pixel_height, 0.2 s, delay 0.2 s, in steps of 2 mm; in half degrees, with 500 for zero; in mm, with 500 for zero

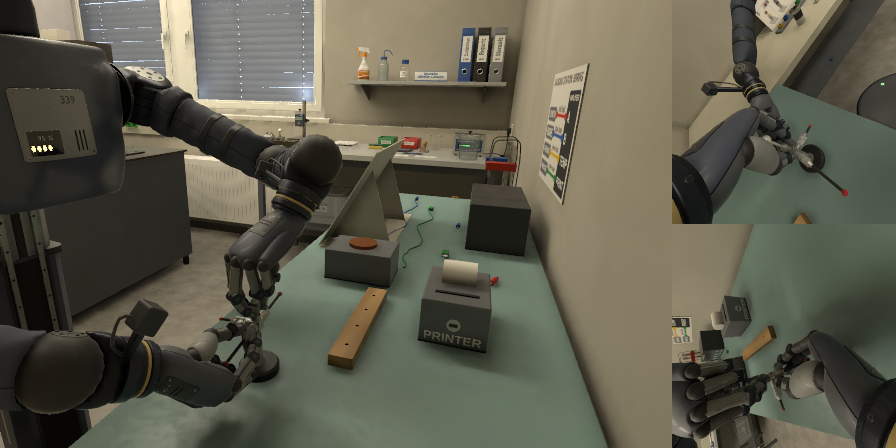R -117 315 495, 29 0 96, 68 71 -21, 3, tips 14 36 124, 24 54 125, 5 56 124, -10 43 56, -22 42 51. L -108 283 528, 0 100 1, 69 -1 72, 4, tips 16 -36 124, 24 -54 125, 6 -56 125, -10 -43 56, -22 -41 51. Camera 1244, 1 29 96, 100 -2 0

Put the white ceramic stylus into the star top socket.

R244338463500500500497t501513495i498495499m500496498r500500500l500500500 L254303480500428499505t500502500i500498500m501498500r500500500l501501500
